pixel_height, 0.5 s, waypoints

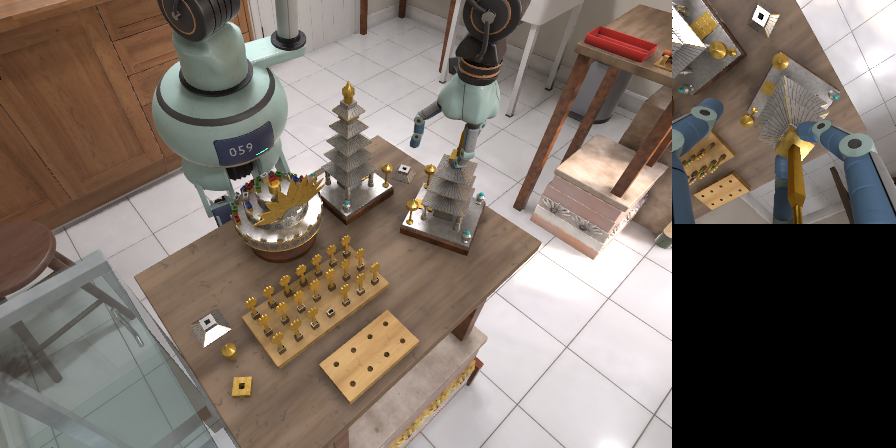R 193 475 570, -4 100 3, 91 5 -42, 60, tips 0 -70 146, 20 11 148, -19 11 148. Base. Camera 655, -2 76 65, 100 3 0

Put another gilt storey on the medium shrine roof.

R452152179500500500509t500500500i505503500m493504499 B500500500
